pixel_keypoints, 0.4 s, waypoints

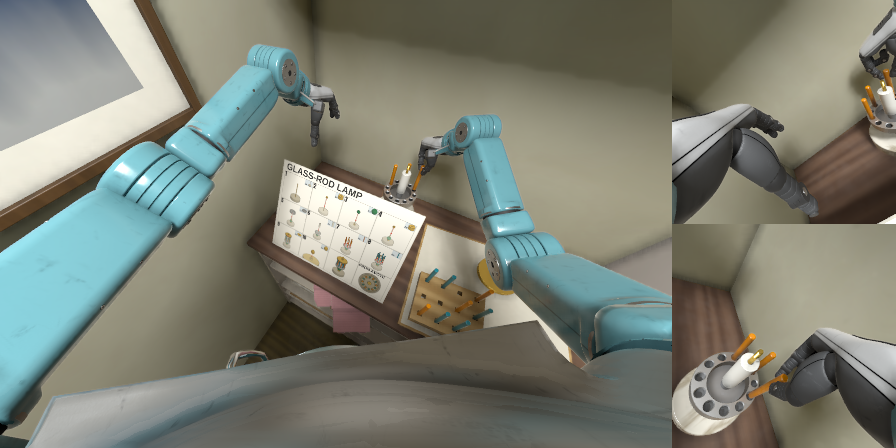R 270 -172 699, -2 57 82, -12 -82 56, 0, tips 15 35 124, 16 56 125, 7 45 63. L -29 -259 602, 10 47 88, -47 80 -38, 96, tips 15 12 123, 21 -106 124, 4 -106 125. Base. Camera 701, 0 -57 -82

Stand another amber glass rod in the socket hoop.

R599371514t502515495i503485494m500500500 L481287499
